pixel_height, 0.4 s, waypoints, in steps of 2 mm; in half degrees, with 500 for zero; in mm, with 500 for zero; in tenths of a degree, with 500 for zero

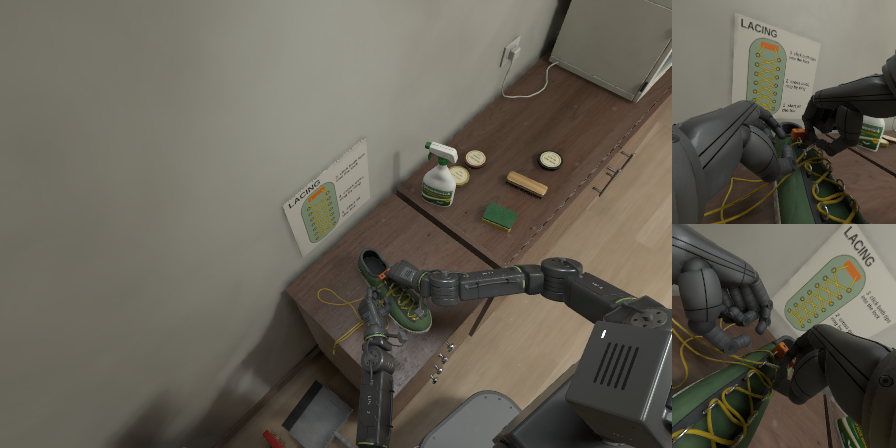R 44 1185 489, -20 96 22, -77 -29 57, 0, tips 15 32 90, 16 44 92, 6 36 57, -8 35 51, -18 34 46. L 10 1181 450, 44 49 75, 65 40 -64, 5, tips 15 -27 91, 15 -52 92, 6 -37 62, -8 -34 56, -18 -32 50. Base. Camera 1295, -9 86 50, 99 10 0

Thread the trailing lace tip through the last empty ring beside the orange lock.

R394278057500500500500t500502499i500497499m500500501r500500500l500499501 L382292062500500500501t500499500i500500500m500500500r500499499l500500500 B500500500
